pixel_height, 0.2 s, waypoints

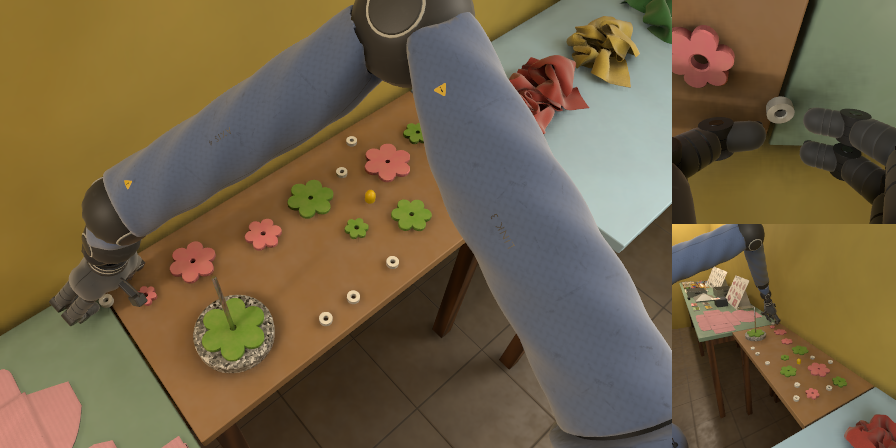R -431 872 462, -43 90 13, -61 -18 -77, 28, tips 0 -26 158, 15 25 160, -15 25 160. Base. Camera 893, 0 82 58, 100 0 0

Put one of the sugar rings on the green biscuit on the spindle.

R102296010500500500490t500506500i500495500m500495500
